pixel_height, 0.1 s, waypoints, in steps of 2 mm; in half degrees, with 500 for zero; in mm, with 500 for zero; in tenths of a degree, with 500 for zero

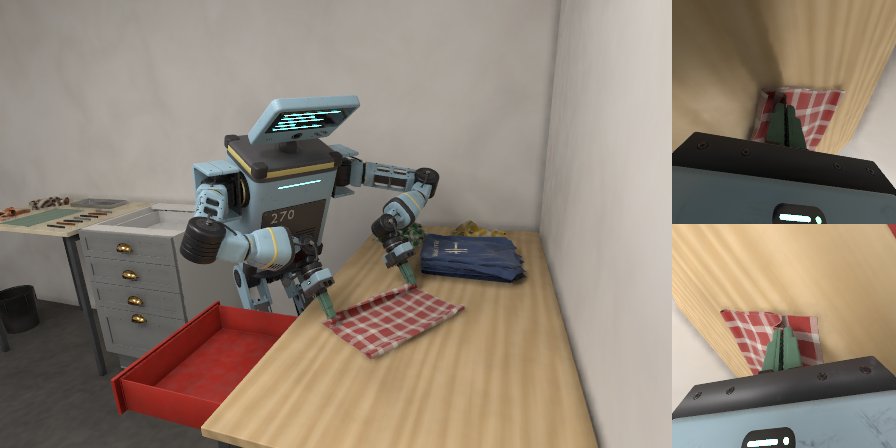R -45 593 1077, 37 80 -48, -48 60 64, 3. L 222 594 1274, 37 80 -47, 49 -60 -64, 3. Base. Camera 1448, -1 29 96, 100 5 0

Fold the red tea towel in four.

R326312425496500498498 L406279426498500499498 B500500500
